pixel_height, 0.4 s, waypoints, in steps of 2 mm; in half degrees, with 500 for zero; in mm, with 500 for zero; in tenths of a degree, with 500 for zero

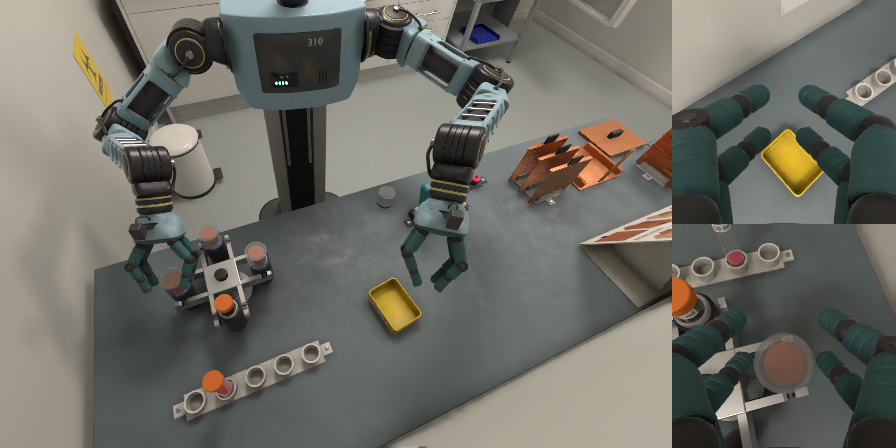R -303 586 261, 10 70 -71, -99 -1 -15, 50, tips 19 -34 131, 19 32 131, -19 34 131, -19 -34 131. L 174 495 234, -15 69 -70, -98 0 22, 19, tips 19 18 131, 19 -18 131, -19 -18 131, -19 18 131. Base. Camera 1541, 3 82 57, 100 -4 0

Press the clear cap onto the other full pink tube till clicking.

R162274489500499499507t500497500i500505500m500504500r500496500 L426276523500500501500t500500500i500500500m500500500r500500500 B500500500
